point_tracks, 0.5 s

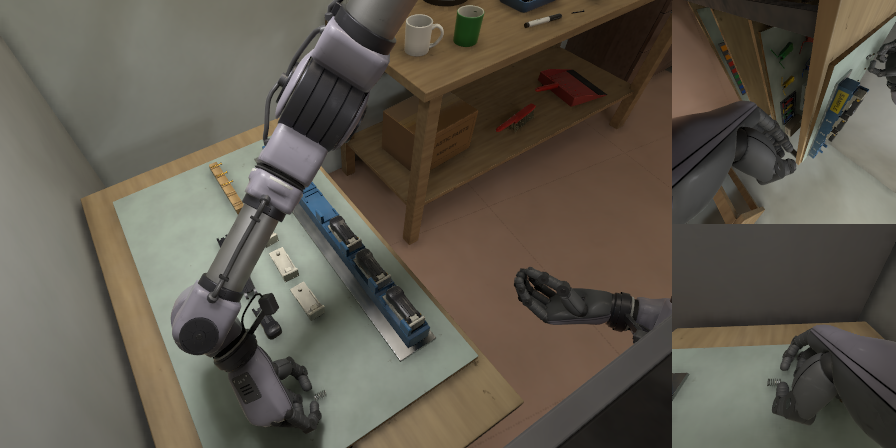R -36 268 659, 59 36 72, 21 79 -57, 7, tips 15 31 108, 22 62 110, 5 44 74, -11 40 66, -27 38 60. L 338 95 752, -73 -68 7, 47 -57 -68, 10, tips 15 -34 124, 22 -59 125, 5 -59 125, -12 -60 122, -31 -61 110. Base. Camera 707, -5 -62 -78
0: (255.7, 390.4, 0.572)
1: (310.0, 387.6, 0.666)
2: (313.1, 405.5, 0.651)
3: (0.015, 0.031, 0.108)
4: (0.022, 0.062, 0.110)
5: (0.005, 0.044, 0.074)
6: (-0.011, 0.040, 0.066)
7: (-0.027, 0.038, 0.060)
10: (579.1, 324.3, 0.743)
11: (533.2, 272.9, 0.742)
12: (520.3, 281.0, 0.762)
13: (0.015, -0.034, 0.124)
14: (0.022, -0.059, 0.125)
15: (0.005, -0.059, 0.125)
16: (-0.012, -0.060, 0.122)
17: (-0.031, -0.061, 0.110)
base: (0.000, 0.000, 0.000)

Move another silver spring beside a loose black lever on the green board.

0: (266.3, 390.6, 0.586)
1: (318.0, 387.9, 0.680)
2: (321.2, 405.3, 0.665)
5: (0.005, 0.044, 0.075)
6: (-0.011, 0.040, 0.067)
10: (579.1, 324.2, 0.743)
11: (533.2, 272.8, 0.742)
12: (520.3, 280.9, 0.762)
13: (0.015, -0.035, 0.124)
